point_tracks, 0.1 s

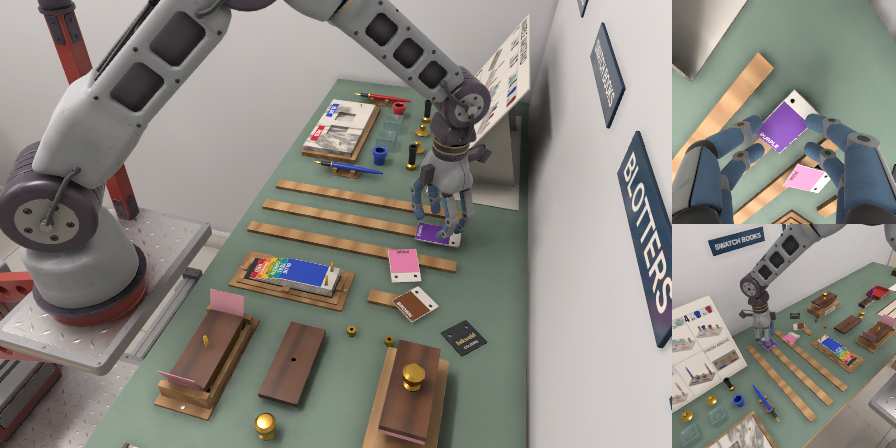R 193 -8 941, 1 76 65, 48 57 -67, 47, tips 18 -31 146, 18 32 147, -18 32 147, -18 -32 146. Base. Camera 1498, 0 -76 -65
0: (446.3, 165.8, 0.862)
1: (427.0, 209.2, 0.963)
2: (448.9, 229.2, 0.918)
3: (0.018, -0.031, 0.146)
4: (0.018, 0.032, 0.147)
5: (-0.018, 0.032, 0.147)
6: (-0.018, -0.032, 0.146)
base: (0.000, 0.000, 0.000)

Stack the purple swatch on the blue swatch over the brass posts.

0: (447.4, 166.4, 0.861)
1: (434.3, 208.0, 0.965)
2: (442.4, 231.1, 0.915)
4: (0.018, 0.031, 0.147)
5: (-0.018, 0.031, 0.147)
